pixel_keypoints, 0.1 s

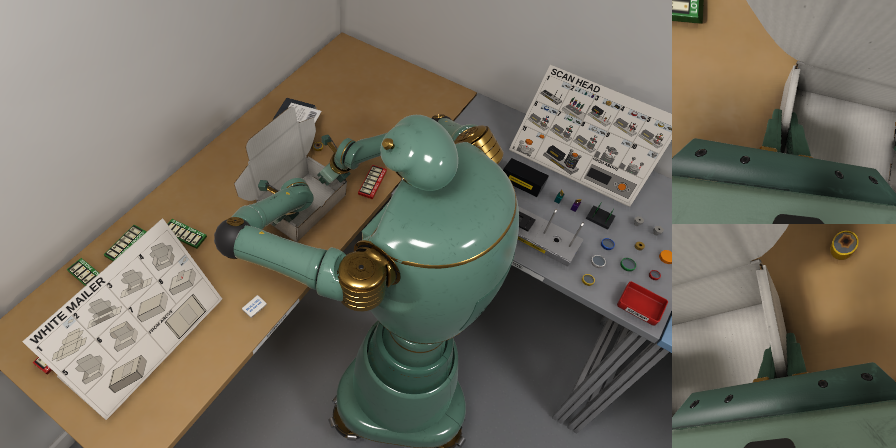R -36 -148 1865, -38 27 88, 63 -62 46, 9. L -187 -26 1738, -39 25 88, 63 -63 46, 9. Base. Camera 2301, 0 -59 -81

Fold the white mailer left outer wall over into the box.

R502413503486435504490430501 L450469501440483500435489502 B500500500
